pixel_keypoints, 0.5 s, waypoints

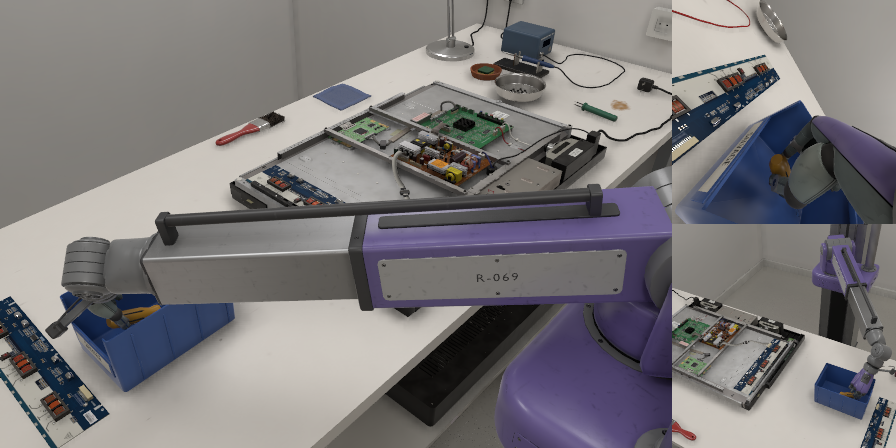R -363 156 1011, 25 65 72, -71 -38 59, 2, tips 15 30 122, 16 63 122, 7 32 70, -8 29 64, -17 30 57. Camera 1596, -2 -80 -59

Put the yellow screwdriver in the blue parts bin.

R249602525285672520280665517t505532485i506469487m500500501r500500499l501500501
